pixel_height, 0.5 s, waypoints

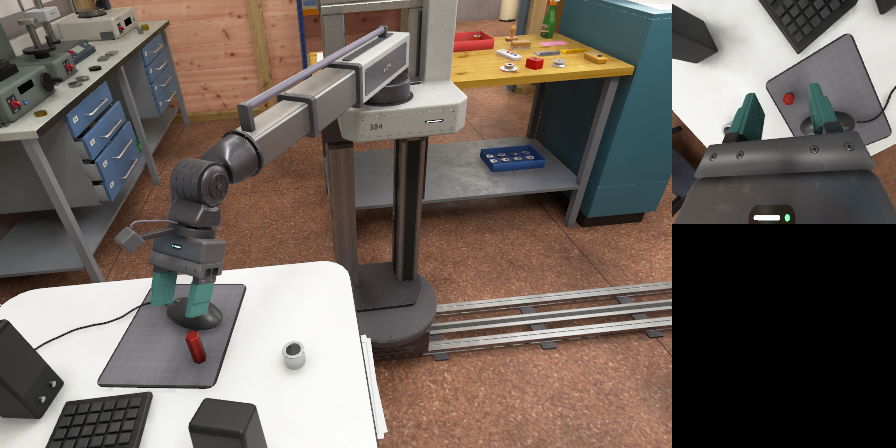R -263 465 478, -23 82 -52, -91 0 41, 56. Camera 602, -3 57 82, 100 6 0

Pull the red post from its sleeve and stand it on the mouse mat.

R178298145501500500500
